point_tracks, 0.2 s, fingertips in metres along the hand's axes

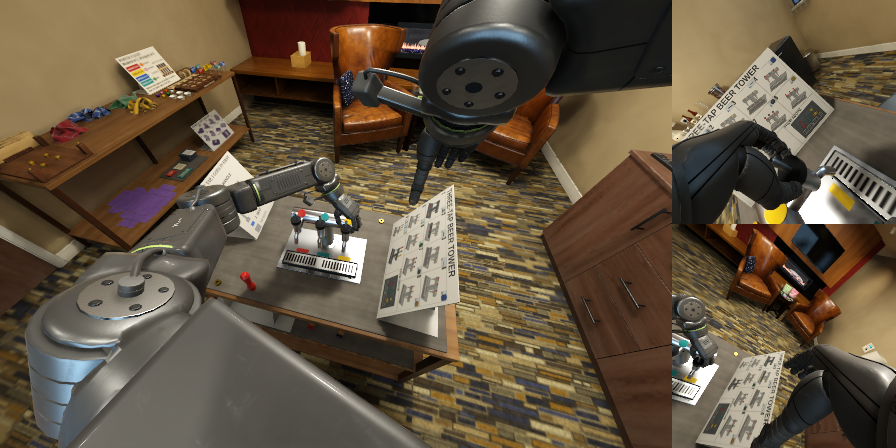R 127 -67 321, 0 64 77, 49 -67 56, 81, tips 13 -10 103, 18 89 104, 3 90 105, -11 90 102, -24 88 86. L 33 10 720, 0 65 76, -89 -36 30, 27, tips 13 -19 104, 19 -60 105, 5 -58 105, -9 -36 47, -18 -35 42. Base. Camera 773, 0 -64 -77
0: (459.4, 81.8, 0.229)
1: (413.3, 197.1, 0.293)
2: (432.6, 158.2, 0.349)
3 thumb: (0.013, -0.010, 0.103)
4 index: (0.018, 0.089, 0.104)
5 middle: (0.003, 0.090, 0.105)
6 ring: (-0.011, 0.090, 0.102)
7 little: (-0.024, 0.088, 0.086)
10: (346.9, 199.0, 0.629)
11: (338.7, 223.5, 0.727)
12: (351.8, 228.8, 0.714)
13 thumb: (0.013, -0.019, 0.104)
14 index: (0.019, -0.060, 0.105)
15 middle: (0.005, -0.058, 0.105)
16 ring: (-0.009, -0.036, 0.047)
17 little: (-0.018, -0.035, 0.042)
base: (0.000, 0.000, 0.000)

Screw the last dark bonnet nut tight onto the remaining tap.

0: (459.5, 81.9, 0.229)
1: (413.3, 197.2, 0.293)
2: (432.5, 158.3, 0.349)
10: (346.8, 199.3, 0.629)
11: (338.6, 223.8, 0.728)
12: (351.6, 229.1, 0.714)
13 thumb: (0.013, -0.018, 0.104)
15 middle: (0.003, -0.058, 0.105)
16 ring: (-0.009, -0.036, 0.046)
17 little: (-0.018, -0.034, 0.043)
